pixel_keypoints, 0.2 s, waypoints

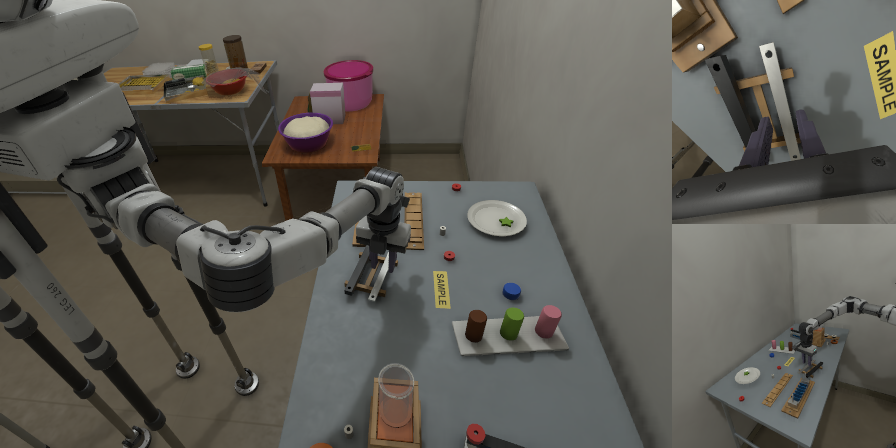R 110 95 936, 7 76 65, 92 20 -33, 30. Base. Camera 736, -9 -75 -65

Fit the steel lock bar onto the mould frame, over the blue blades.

R545510513535563511556570511 B500500500
